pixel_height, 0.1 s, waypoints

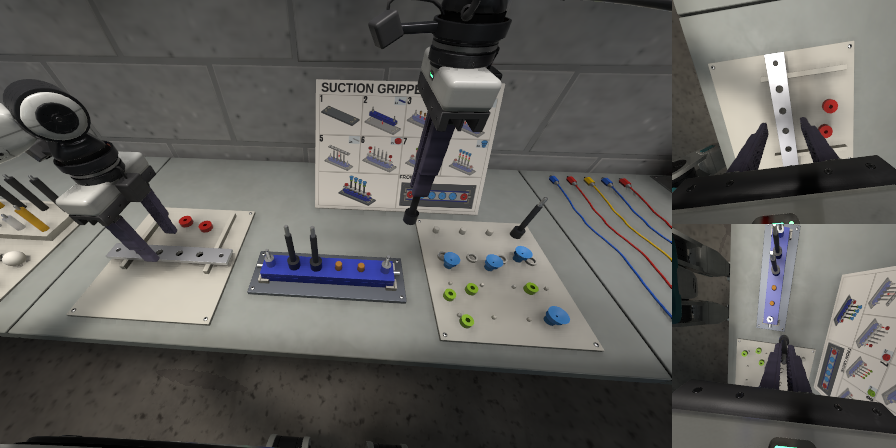R 132 240 305, 1 100 0, 6 0 100, 10. L -355 387 309, 0 100 0, 6 0 100, 60. Base. Head 3 47. Camera 445, 0 74 68, 100 0 0

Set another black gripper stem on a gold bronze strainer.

R388195196500500501490 L158241058499499500500 B500500500 E501500
